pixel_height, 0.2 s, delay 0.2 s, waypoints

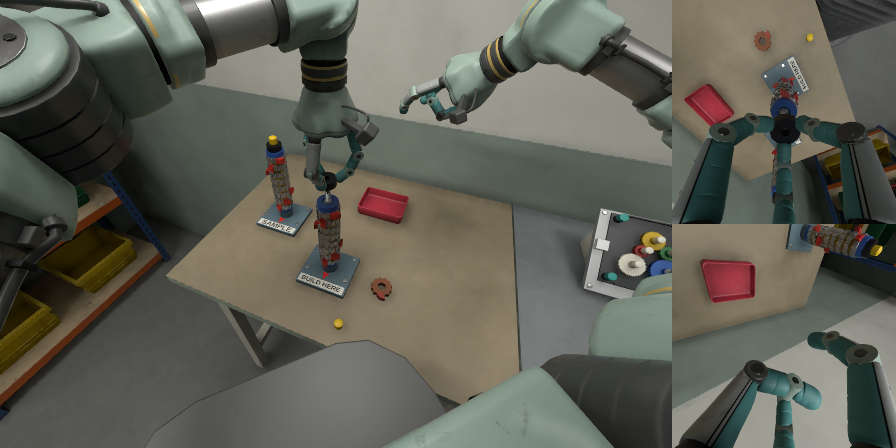R 174 238 557, -47 71 52, -47 -71 53, 55, tips 0 28 102, 34 19 147, -35 20 147. L -16 277 389, 0 100 0, -38 0 -92, 27, tips 0 23 145, 18 -10 145, -18 -10 144. Base. Head -22 45. Camera 550, 0 71 70, 100 0 0

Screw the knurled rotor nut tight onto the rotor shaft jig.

R420111312500500500501t500500499i500500500m500500500 L327180263498500500485t500470481i468523472m530522476 B500500500 E501500
